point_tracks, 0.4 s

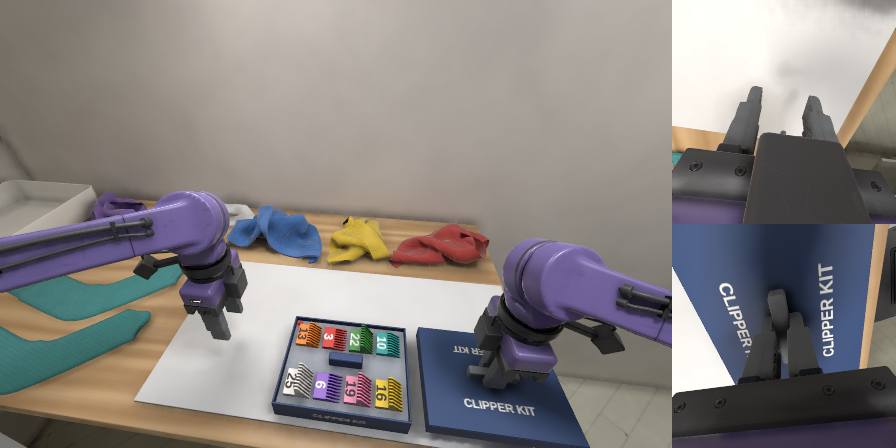R 238 227 448, 0 81 59, -12 59 -80, 13. L -186 164 507, 0 80 59, -12 59 -80, 43. Base. Camera 520, 0 -81 -59
0: (521.0, 324.2, 0.377)
1: (488.4, 361.3, 0.461)
2: (495.1, 383.1, 0.435)
10: (209.1, 268.7, 0.436)
11: (218.6, 334.8, 0.482)
12: (234.0, 303.5, 0.532)
base: (0.000, 0.000, 0.000)

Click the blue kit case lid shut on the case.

0: (523.3, 293.7, 0.352)
1: (489.0, 340.4, 0.434)
2: (495.0, 358.9, 0.411)
10: (209.0, 268.8, 0.436)
11: (218.5, 334.8, 0.482)
12: (234.0, 303.5, 0.532)
